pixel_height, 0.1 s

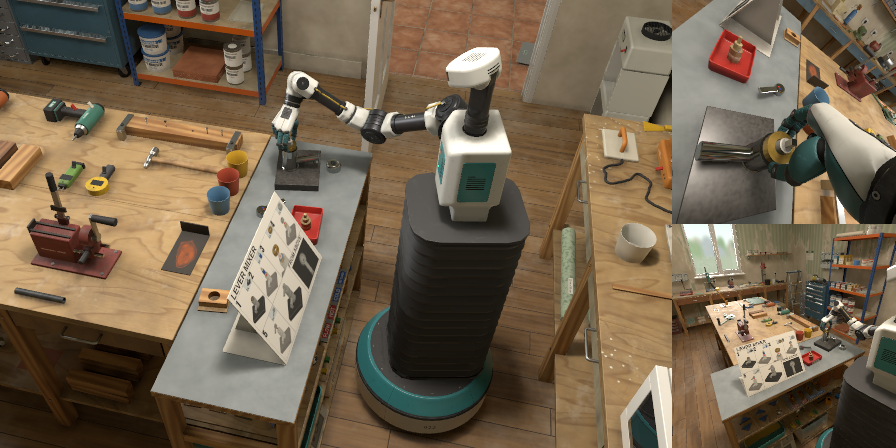R -132 1471 1827, 1 100 0, -45 0 -89, 43, tips 15 18 124, 24 76 125, 6 75 125, -10 40 64, -21 39 58. Base. Camera 1607, 2 72 70, 100 -2 0

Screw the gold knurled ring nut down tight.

R288143137500490500484t504541486i498480496m499482494r500500497l500500497 B500500500
